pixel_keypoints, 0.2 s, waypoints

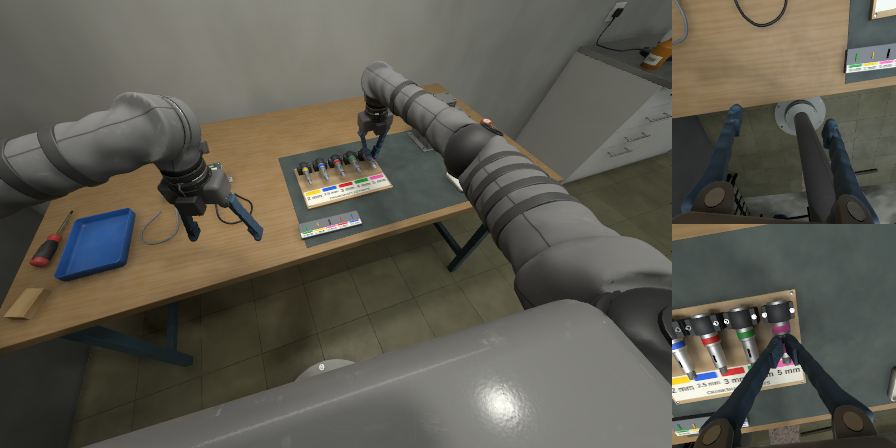R 123 -241 840, 4 52 85, 94 -31 15, 3. L -239 20 526, 0 59 80, 100 -1 1, 124. Camera 596, 0 -60 -80

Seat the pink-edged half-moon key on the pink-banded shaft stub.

R537353504532398504536396502 L366455500
